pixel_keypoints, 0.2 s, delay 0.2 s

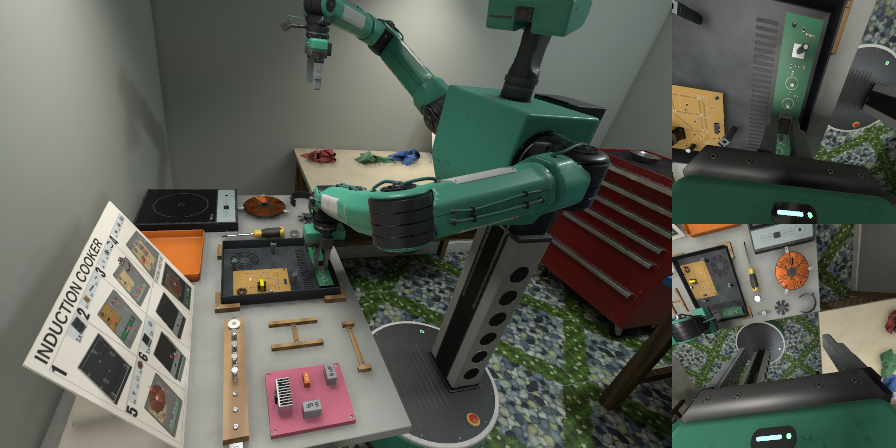R -71 -439 1083, -12 86 50, -24 -52 82, 110. L -45 113 1020, -12 86 50, 96 -3 27, 17. Base. Camera 661, 12 -86 -50

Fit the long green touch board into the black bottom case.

R481265522477330547477323497 L489491483493545486476546483
